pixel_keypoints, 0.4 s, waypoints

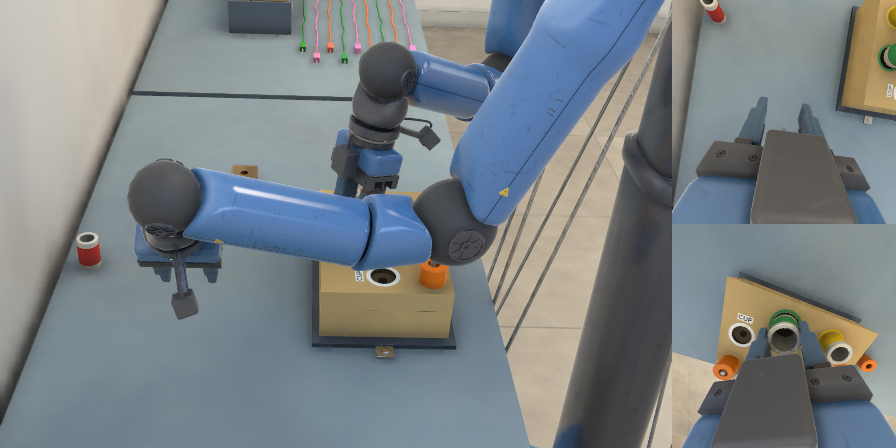R 22 -5 1258, -20 87 46, -52 -49 70, 42. L -184 56 1117, -4 37 93, 100 2 4, 46. Base. Camera 827, 4 -83 -56

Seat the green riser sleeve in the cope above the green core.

R532386504525515506504488501 L342513500380566500327565500 B500500500
